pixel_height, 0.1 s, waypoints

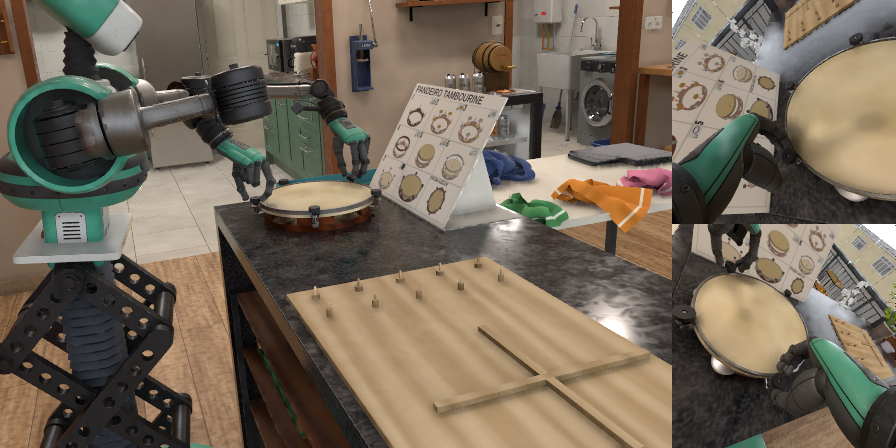R -207 375 1438, 3 100 -1, 97 -3 -25, 29, tips 15 24 124, 24 69 125, 6 68 125, -10 42 57, -22 41 51. L 14 374 1602, 1 100 -2, -65 2 76, 30, tips 15 -24 124, 24 -69 126, 6 -69 125, -10 -42 57, -22 -41 52. Base. Camera 444, -2 30 95, 100 6 0

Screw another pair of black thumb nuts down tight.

R254193070500423499504t500497500i500502500m500503500r500499507l501499506 L349172070499423499504t500502500i500497500m500497500r500501508l501502505 B500500500
